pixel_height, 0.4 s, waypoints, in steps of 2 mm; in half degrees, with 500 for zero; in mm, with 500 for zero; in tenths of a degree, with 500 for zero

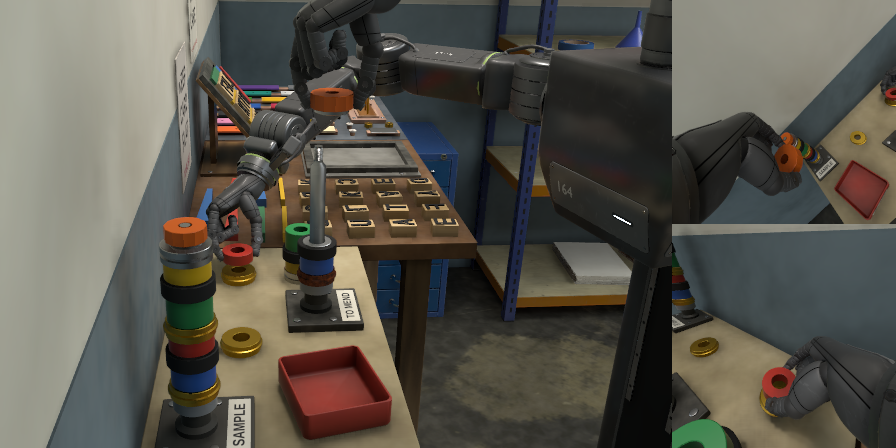R -130 453 963, 21 81 -55, -93 0 -35, 23, tips 12 15 104, 11 64 105, 5 37 53, -8 35 47, -18 34 43. L 0 151 649, 0 100 0, 100 0 0, 20, tips 12 -17 104, 12 -61 105, 5 -37 53, -8 -36 47, -18 -35 42. Base. Camera 1346, 1 39 92, 100 -3 0

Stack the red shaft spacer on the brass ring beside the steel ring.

R237260439499500499485t502521495i503477494m500500500r500500500l500500500 L331095597500500500485t501478494i504522493m500500500r500501501l501501501 B500500500
